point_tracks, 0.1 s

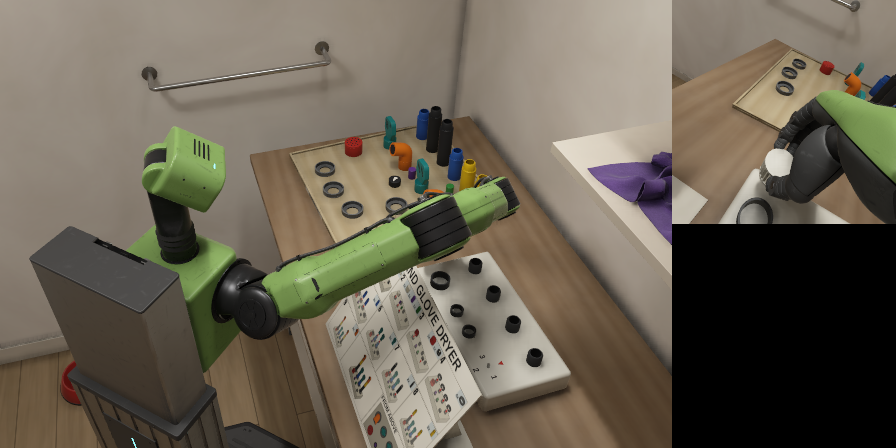R 217 42 1508, -22 79 57, -42 -61 68, 30, tips 15 23 124, 24 68 126, 6 68 125, -10 42 56. Base. Camera 1187, -2 -75 -67
0: (450.6, 197.9, 1.439)
1: (439.1, 249.2, 1.491)
2: (427.6, 235.1, 1.525)
3: (0.015, 0.023, 0.124)
4: (0.024, 0.068, 0.126)
5: (0.006, 0.068, 0.125)
6: (-0.010, 0.042, 0.056)
base: (0.000, 0.000, 0.000)

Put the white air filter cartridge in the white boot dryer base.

0: (450.4, 197.6, 1.440)
1: (437.2, 246.8, 1.497)
2: (429.1, 236.9, 1.520)
3: (0.016, 0.036, 0.122)
4: (0.023, 0.062, 0.124)
5: (0.006, 0.061, 0.123)
base: (0.000, 0.000, -0.067)
